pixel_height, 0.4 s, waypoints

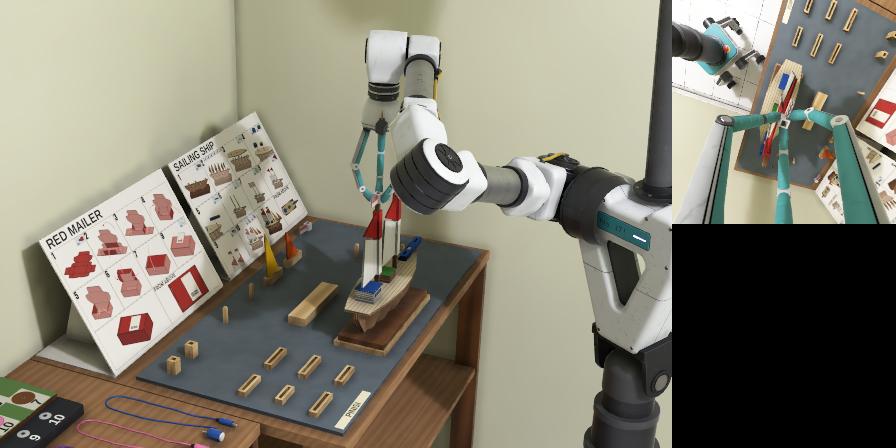R 91 801 1914, -2 100 0, -83 -2 56, 12, tips 0 -11 199, 12 6 199, -12 6 199. Base. Camera 1118, 0 41 91, 100 -1 0

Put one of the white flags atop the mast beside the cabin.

R378202300500500500488t500505499i490495496m509495496 B500500500
